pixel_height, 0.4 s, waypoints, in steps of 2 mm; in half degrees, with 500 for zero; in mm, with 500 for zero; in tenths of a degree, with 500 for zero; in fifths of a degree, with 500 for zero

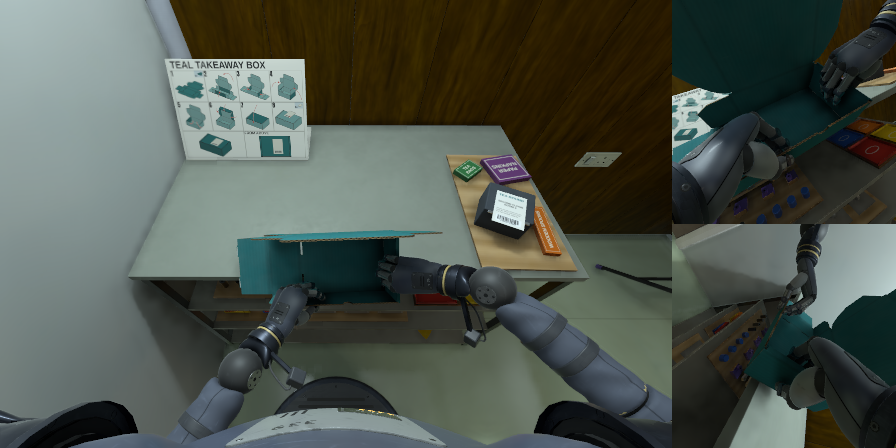R 137 595 287, -15 76 63, -99 -9 -12, 13, tips 13 37 122, 20 64 125, 4 65 125, -13 65 121, -27 64 109. L -41 626 233, 49 76 42, -16 55 -82, 0, tips 15 -40 124, 22 -52 125, 4 -52 125, -12 -49 121, -27 -49 109. Base. Head 0 54. Camera 1437, 0 81 59, 100 0 0

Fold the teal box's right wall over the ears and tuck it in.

R393270421475501502488t503530486i500482493m501489495r501492497l500498500 L318294412475502502500t502461477i497521489m500505498r501505497l500500500 B500500500
